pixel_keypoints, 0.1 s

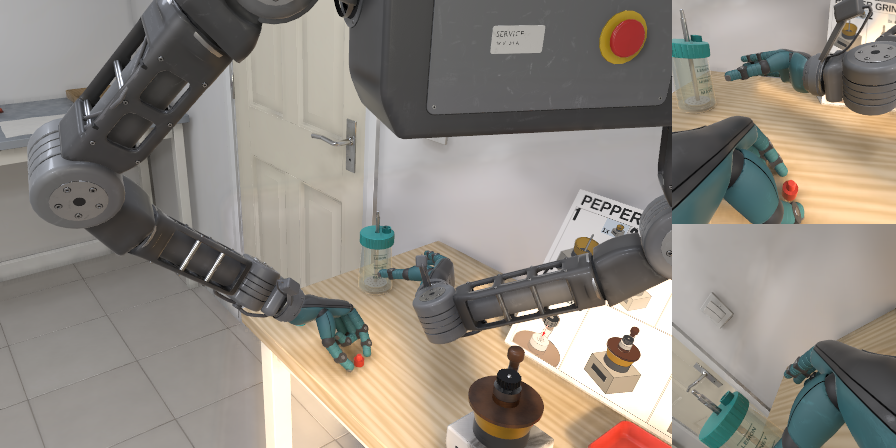R 139 79 1145, -56 -12 82, 82 -24 53, 96, tips 15 -13 123, 21 104 125, 4 107 125, -12 106 122. L 35 225 1010, 49 87 -5, -64 32 -70, 20, tips 17 -22 125, 15 -71 125, 6 -43 74, -10 -40 66. Base. Camera 635, 1 -91 -41

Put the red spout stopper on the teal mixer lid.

R615577500t500500500i500502500m500500500r500500500 L486605500512708498528688501t496500499i500500500m500500500r500501500 B500500500
